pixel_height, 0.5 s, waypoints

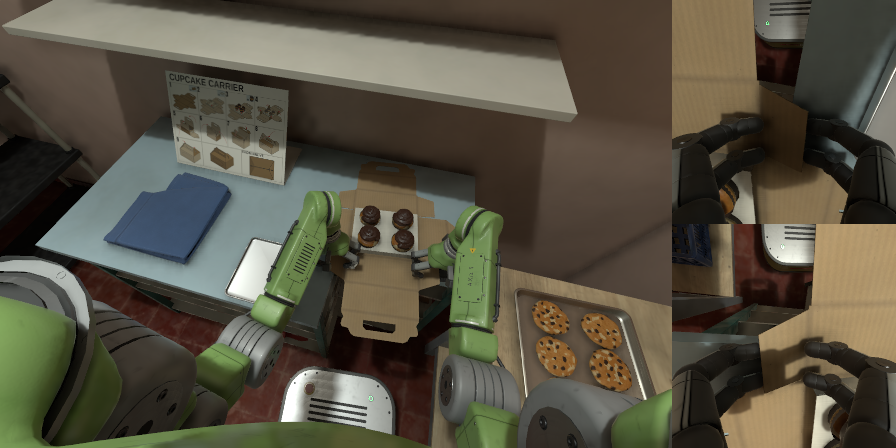R 264 745 316, -14 99 2, -98 -14 13, 40, tips 18 -28 130, 18 28 130, -18 28 130, -18 -28 131. L 3 745 354, 14 99 -2, -98 14 13, 40, tips 18 28 130, 18 -28 130, -18 -28 130, -18 28 130. Base. Head 8 57. Camera 749, 0 84 54, 100 0 0

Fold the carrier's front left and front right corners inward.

R415265037500500500499t500500500i500500500m500500500r500500500 L351257037500500500501t500500500i500500500m500500500r500501500
